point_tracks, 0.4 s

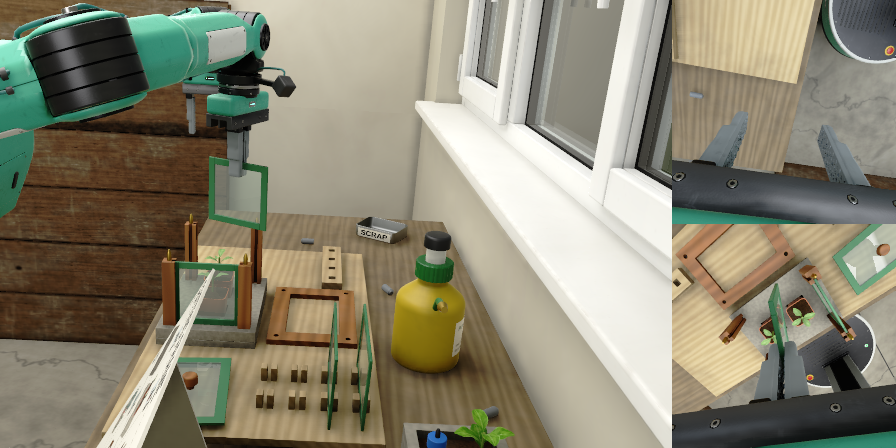R -159 -90 1093, -6 95 32, -42 27 -87, 3. L -259 -199 1412, -6 94 33, -100 -5 -3, 70. Base. Camera 567, 6 -94 -32
0: (238.1, 92.6, 1.055)
1: (240.7, 166.0, 1.103)
2: (233.0, 168.8, 1.083)
10: (210.8, 69.2, 1.373)
11: (189.1, 126.4, 1.411)
12: (232.6, 128.9, 1.413)
base: (0.000, 0.000, 0.000)

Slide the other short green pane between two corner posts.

0: (226.2, 85.2, 1.145)
1: (226.6, 153.2, 1.194)
2: (224.4, 155.7, 1.175)
10: (210.8, 69.2, 1.373)
11: (189.1, 126.4, 1.411)
12: (232.6, 128.8, 1.414)
